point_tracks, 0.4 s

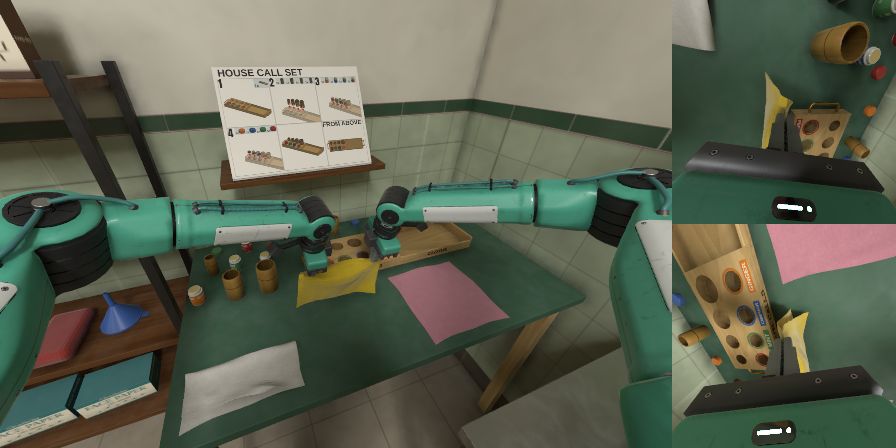R 110 95 740, -11 65 75, 27 75 -61, 2. L -66 125 691, -10 66 74, -27 -73 62, 2. Base. Head -15 32. Camera 1427, 0 -85 -53
0: (383.9, 229.5, 0.650)
1: (371.9, 252.8, 0.746)
2: (374.7, 259.0, 0.733)
10: (311.9, 242.5, 0.602)
11: (309.5, 266.2, 0.697)
12: (311.3, 273.1, 0.684)
base: (0.000, 0.000, 0.000)
head: (-0.262, 0.558)

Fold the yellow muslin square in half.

0: (382.4, 224.6, 0.654)
1: (370.2, 247.1, 0.753)
2: (372.6, 252.8, 0.741)
10: (310.9, 237.3, 0.605)
11: (308.3, 260.3, 0.702)
12: (309.8, 266.6, 0.691)
